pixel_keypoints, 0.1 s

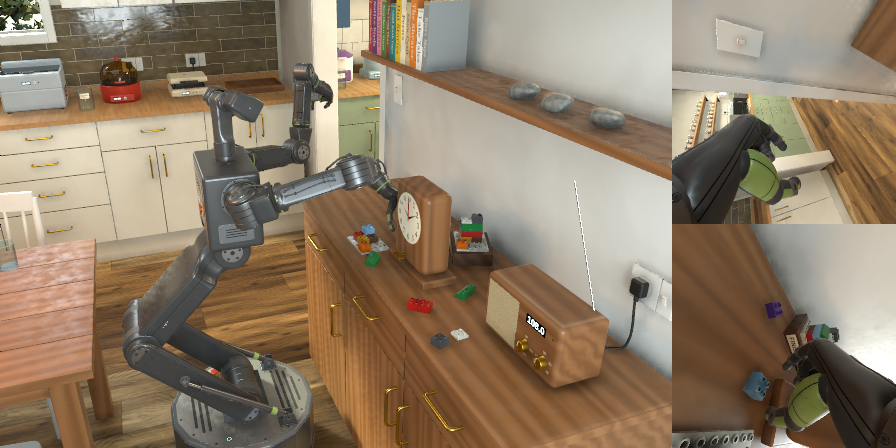R 220 11 1981, 5 99 -14, 100 -4 6, 38, tips 15 10 124, 15 83 125, 7 43 74, -10 40 66, -21 39 59. L -67 -473 2458, -25 49 83, -91 18 -38, 26, tips 15 -18 124, 15 -75 126, 7 -43 74, -10 -40 66, -22 -39 59. Base. Camera 888, -2 -91 -41

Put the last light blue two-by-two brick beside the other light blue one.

R564452502559507502573506501t500506500i500495500m500501499r500500500l500500500 L489294500478325501487323499t500500500i500500500m500500500r500500500l500500500 B500500500
